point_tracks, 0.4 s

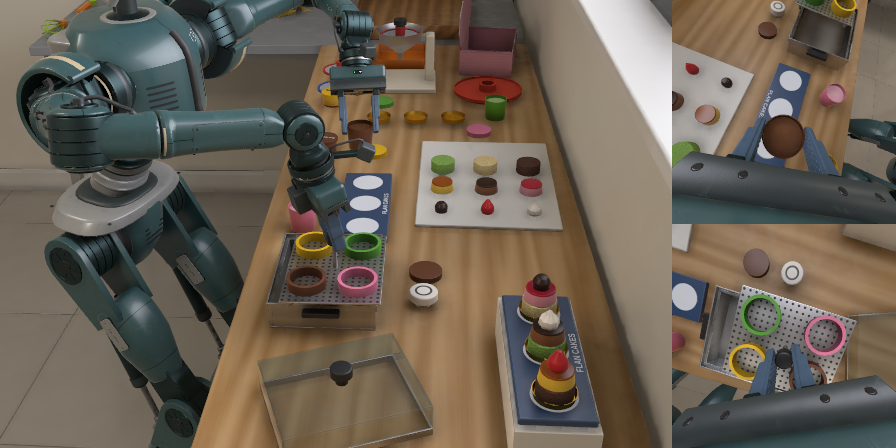R -2 23 1330, 24 79 56, 42 44 -80, 21. L 48 -194 1687, 5 99 -10, -100 5 -1, 51. Base. Camera 838, -4 -86 -51
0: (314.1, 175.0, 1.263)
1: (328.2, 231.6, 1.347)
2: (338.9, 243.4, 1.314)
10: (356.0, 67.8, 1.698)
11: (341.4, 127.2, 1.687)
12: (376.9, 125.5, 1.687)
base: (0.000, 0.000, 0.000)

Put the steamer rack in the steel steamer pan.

0: (306.3, 167.3, 1.302)
1: (324.6, 226.2, 1.376)
2: (329.9, 231.4, 1.359)
10: (355.9, 67.7, 1.698)
11: (342.8, 127.0, 1.687)
12: (375.4, 125.4, 1.687)
